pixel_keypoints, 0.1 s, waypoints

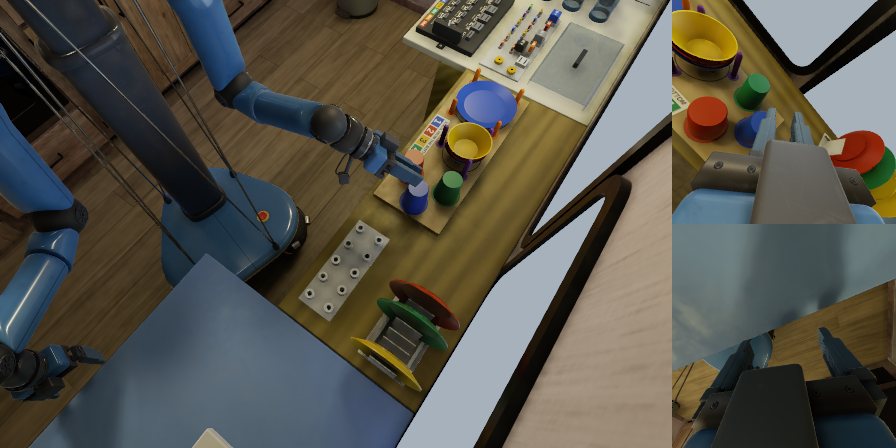R -549 316 825, 3 40 91, -77 59 -23, 94. L 174 -108 867, 85 43 32, -6 67 -74, 24. Base. Camera 1671, -3 -40 -91

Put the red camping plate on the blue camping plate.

R198717500 L520434465566482471567457464 B500500500
